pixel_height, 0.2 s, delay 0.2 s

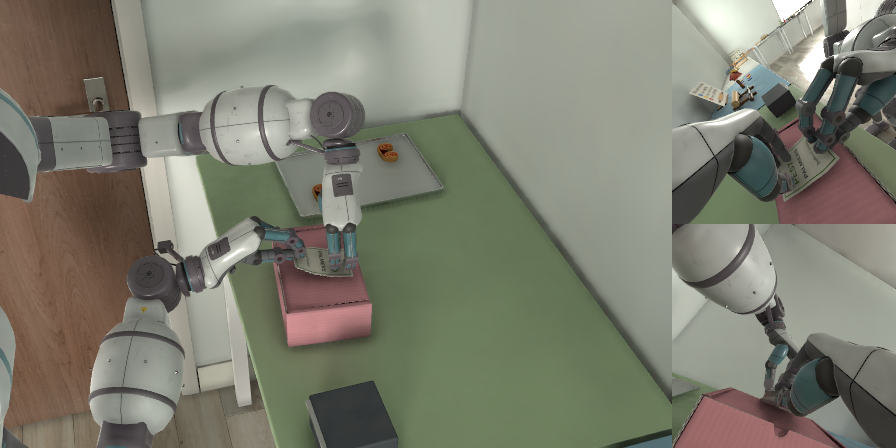R -74 1028 1149, 81 48 33, 50 -87 3, 0, tips 22 48 153, 30 64 155, 6 66 153. L 9 1043 1159, 1 100 0, -17 0 99, 19, tips 21 -38 153, 30 -78 154, 6 -78 154. Base. Camera 1154, 0 64 77, 100 -1 0

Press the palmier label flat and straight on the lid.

R291249127500500500500t503508498i499493498m500498499 L336253109500500500501t500500500i500500500m500500500 B500500500
